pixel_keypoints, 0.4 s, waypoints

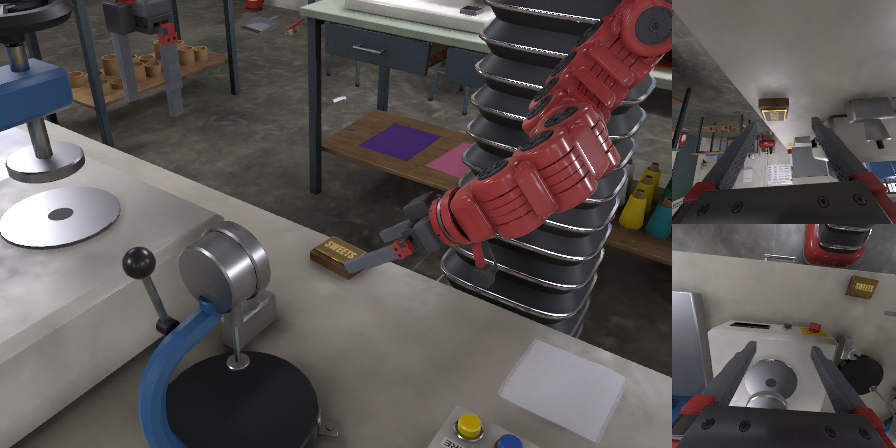R -252 -172 839, -1 84 55, 82 32 -48, 80. L 51 36 866, -63 28 72, -58 45 -68, 80. Camera 1367, 1 -84 -55

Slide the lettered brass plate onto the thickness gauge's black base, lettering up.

R303179500 L593494511513552520556507513
